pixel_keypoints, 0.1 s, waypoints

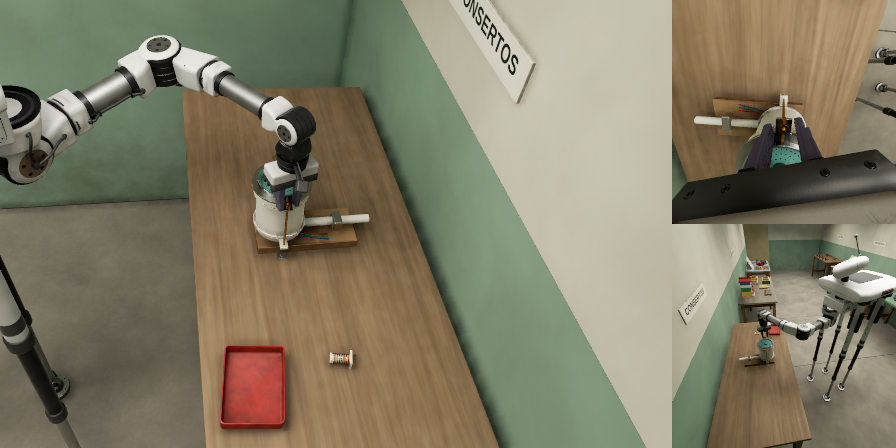R -110 -49 1385, -13 66 74, -86 29 -41, 30. Base. Camera 1200, 13 -67 -73

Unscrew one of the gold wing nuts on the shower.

R455409500455465496448468504 B500500500
